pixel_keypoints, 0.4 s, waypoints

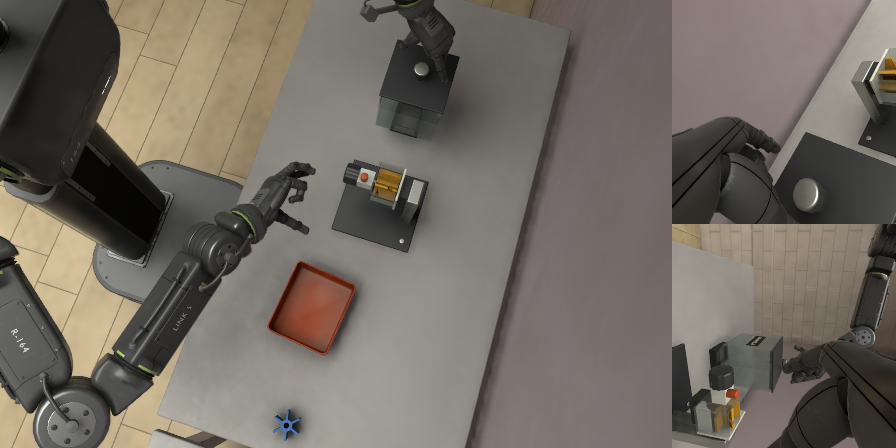R -52 -40 1026, 77 11 63, 5 -99 11, 81, tips 13 -11 103, 20 89 104, 5 90 105, -9 33 56, -18 32 50. L 162 -298 1110, -1 25 97, -73 -66 17, 61, tips 12 11 103, 13 -89 104, 5 -37 63, -8 -34 55, -18 -33 50. Base. Camera 1251, 0 -25 -97

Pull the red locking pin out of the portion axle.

R408448500t500500500i500500500m500500500r500500500l500500500 L580220490565256491588289491t500485501i500517501m500500499r500500500l500500500 B500500500
